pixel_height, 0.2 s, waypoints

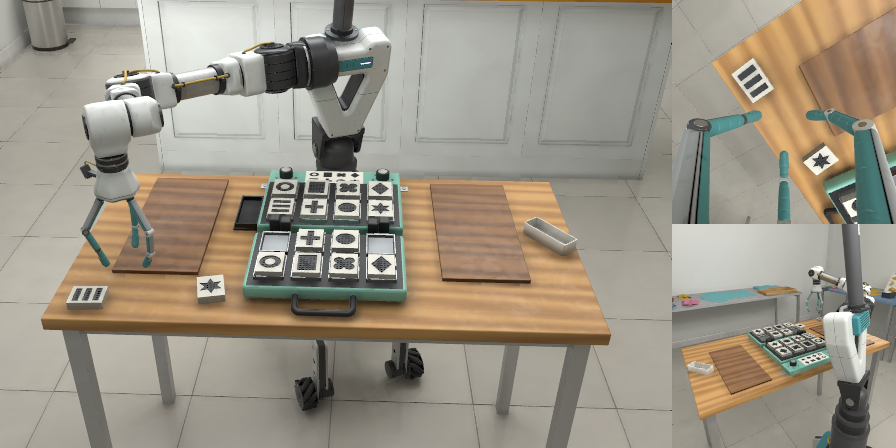R -419 871 1267, 0 100 0, 89 0 46, 77, tips 0 -45 200, 39 23 200, -39 23 200. Base. Camera 976, 0 53 85, 100 0 0

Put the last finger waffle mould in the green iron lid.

R102259099500523500501t500500500i500500500m500500500
